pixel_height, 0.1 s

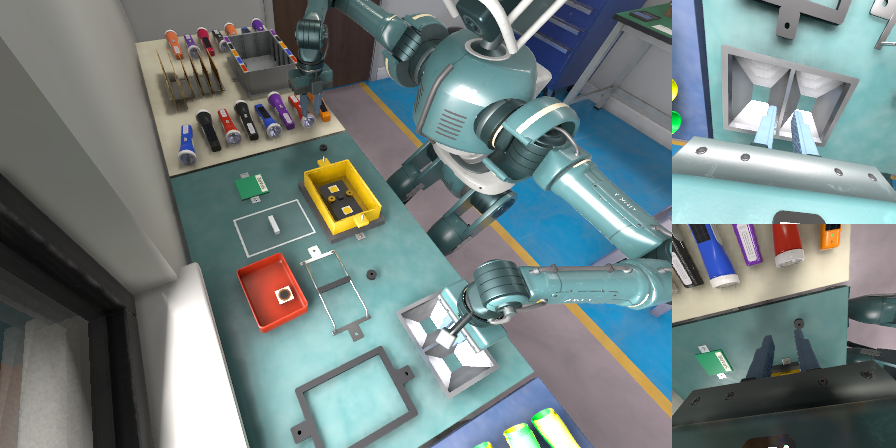R -44 556 824, 0 100 1, 90 0 44, 29. L 261 621 204, 0 100 0, -44 0 90, 22. Base. Camera 690, 4 80 60, 100 -5 0

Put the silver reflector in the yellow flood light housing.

L448333060 B500500500
